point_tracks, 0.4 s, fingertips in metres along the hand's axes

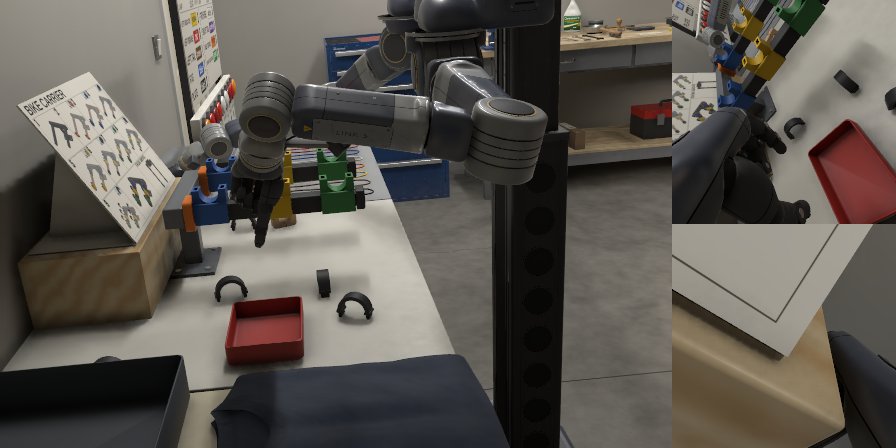R -441 -22 1731, -19 94 28, -98 -18 -4, 32, tips 15 15 124, 15 80 125, 6 44 72, -10 40 64, -21 39 58. L -114 8 1067, -17 93 32, 5 33 -94, 35, tips 15 -12 125, 15 -81 126, 6 -43 74, -10 -41 66, -21 -39 60. Base. Camera 560, -8 -94 -34
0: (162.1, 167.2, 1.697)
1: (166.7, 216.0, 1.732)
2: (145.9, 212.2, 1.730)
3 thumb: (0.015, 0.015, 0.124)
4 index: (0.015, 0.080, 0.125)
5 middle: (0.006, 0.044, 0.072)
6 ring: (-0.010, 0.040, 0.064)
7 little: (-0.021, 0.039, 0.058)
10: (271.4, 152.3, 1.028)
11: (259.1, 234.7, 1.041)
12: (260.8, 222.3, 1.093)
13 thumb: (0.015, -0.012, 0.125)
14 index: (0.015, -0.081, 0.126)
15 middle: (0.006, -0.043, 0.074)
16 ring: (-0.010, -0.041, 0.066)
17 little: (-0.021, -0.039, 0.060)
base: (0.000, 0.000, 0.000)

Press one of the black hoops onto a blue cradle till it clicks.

0: (162.1, 167.4, 1.697)
1: (163.4, 215.6, 1.732)
2: (149.4, 213.0, 1.730)
3 thumb: (0.015, 0.023, 0.123)
4 index: (0.016, 0.073, 0.124)
5 middle: (0.006, 0.044, 0.068)
6 ring: (-0.010, 0.041, 0.060)
7 little: (-0.020, 0.040, 0.055)
10: (271.4, 152.2, 1.028)
11: (259.2, 234.7, 1.041)
12: (260.8, 222.2, 1.093)
15 middle: (0.006, -0.044, 0.073)
16 ring: (-0.010, -0.041, 0.065)
